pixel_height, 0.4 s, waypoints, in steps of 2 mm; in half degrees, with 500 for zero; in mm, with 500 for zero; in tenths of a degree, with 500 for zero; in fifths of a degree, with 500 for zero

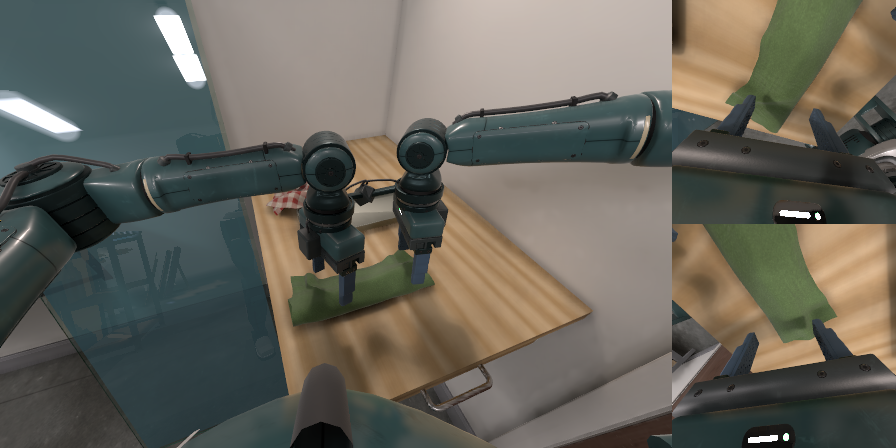R 135 365 311, 8 99 -11, -6 11 99, 76. L -8 365 266, 1 99 -12, 54 -11 -84, 76. Base. Head -2 42. Camera 1251, 0 67 74, 100 0 0

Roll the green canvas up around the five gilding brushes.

R398264440509470510503 L327285439513526500503 B500500500
